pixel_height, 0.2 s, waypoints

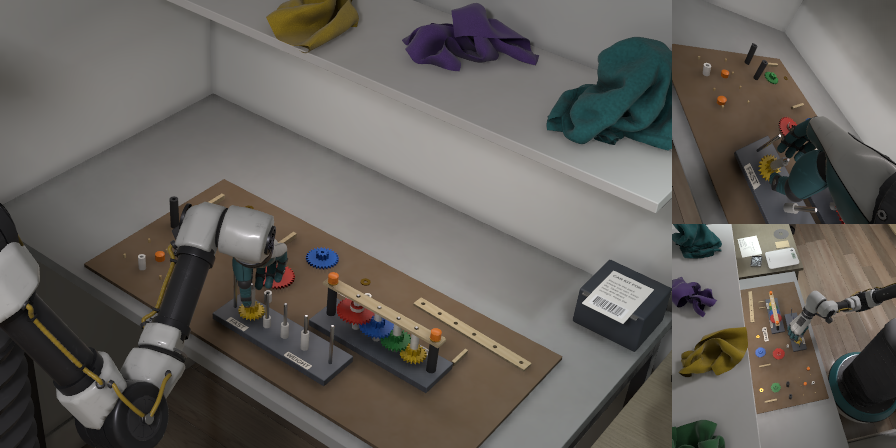R -80 1182 1398, 0 100 0, 12 0 99, 31, tips 15 24 124, 21 69 125, 4 70 125, -13 70 122, -27 72 109. Base. Camera 1263, 3 60 80, 100 -5 0

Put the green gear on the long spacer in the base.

R247262122t500500500i500500500m500501500r500500500l500500500 B501500500
